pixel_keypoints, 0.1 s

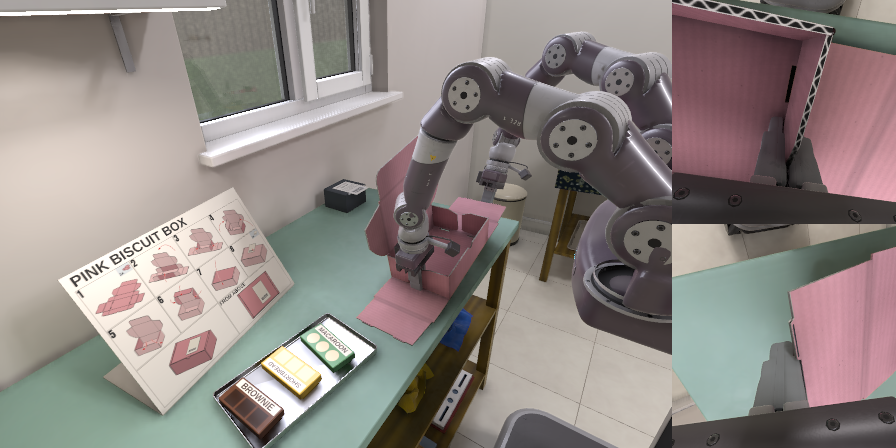R 463 -44 1138, -21 95 22, -62 5 -78, 0. L 203 145 900, 20 79 58, -61 57 -55, 6. Base. Camera 600, -8 -88 -47

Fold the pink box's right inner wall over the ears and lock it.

R657422495 L579531508579592505582585502 B500500500
